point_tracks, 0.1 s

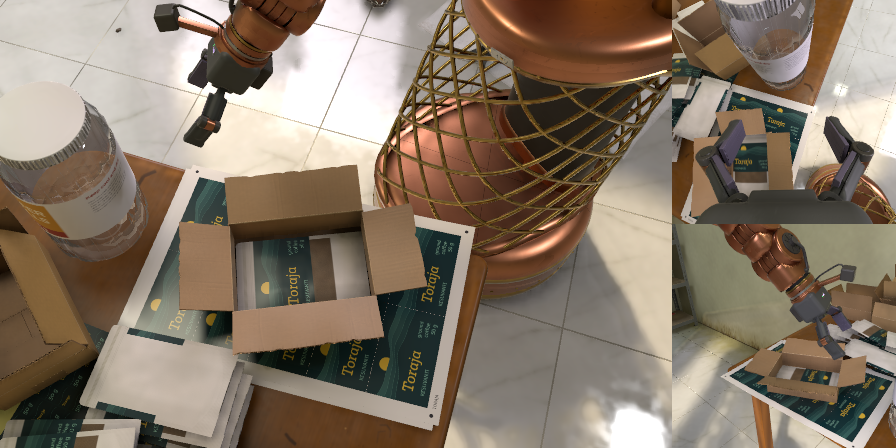R -190 -149 872, -59 50 64, -8 -82 56, 96. Camera 935, 0 -47 -88
0: (236.8, 51.2, 0.795)
1: (190.8, 143.8, 0.840)
2: (194.4, 80.5, 0.905)

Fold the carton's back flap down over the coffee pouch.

0: (231.5, 56.1, 0.810)
1: (191.4, 153.6, 0.838)
2: (191.2, 99.5, 0.916)
